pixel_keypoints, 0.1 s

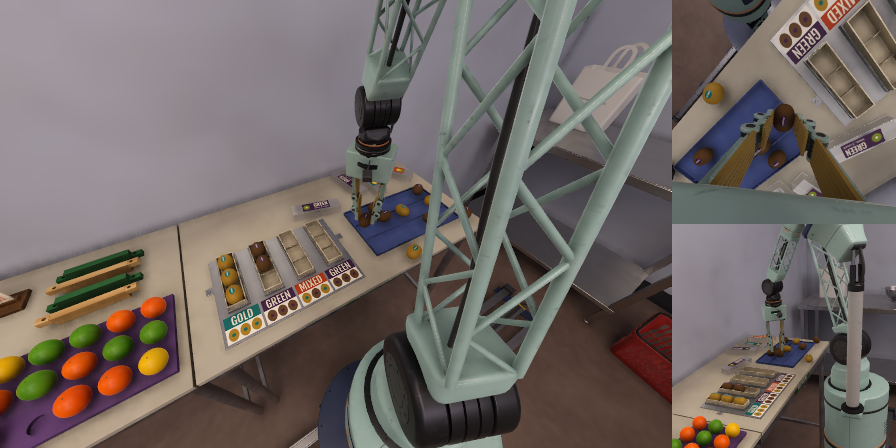R 100 -33 749, 3 68 73, -93 -26 27, 41. Base. Head -30 46. Camera 1493, 0 -69 -72

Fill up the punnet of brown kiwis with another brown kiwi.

R518450472523495479508492469 B500500500
